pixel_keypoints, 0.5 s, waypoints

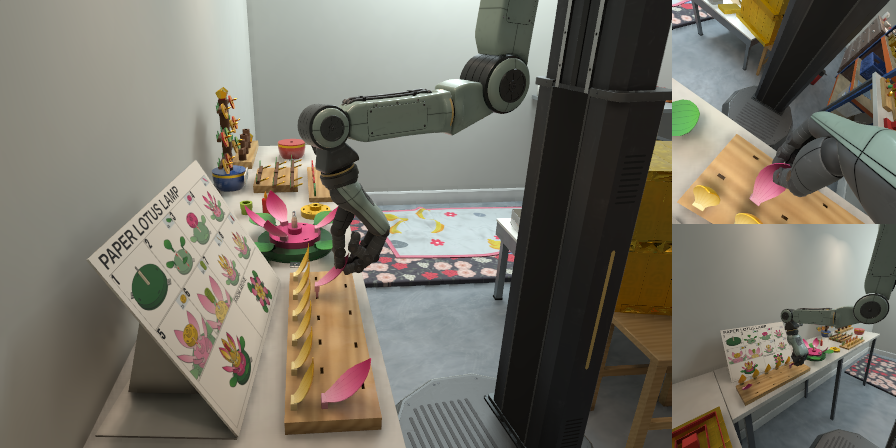R 18 71 932, -33 88 35, 94 28 18, 0, tips 20 47 148, 30 64 149, 9 62 150, -14 48 74. Base. Camera 517, 0 -92 -38

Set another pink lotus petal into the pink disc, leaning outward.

R541443534515521546525526541t500505499i500498499m499496498r500502495 B500500500
